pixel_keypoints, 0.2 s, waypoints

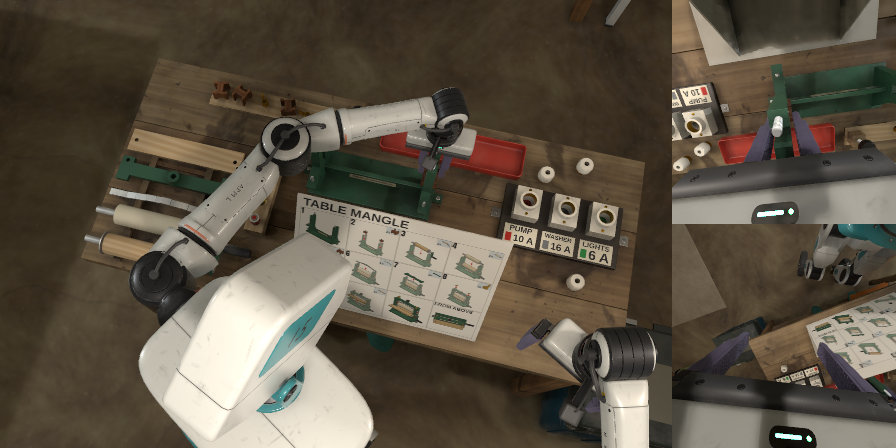R 355 238 1033, 3 31 95, -71 -66 24, 128. L 209 -121 1408, 2 33 94, -97 -23 10, 33. Base. Camera 2214, -3 -31 -95

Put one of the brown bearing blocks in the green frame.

R745708500 L599390525589423521597427524 B500500500
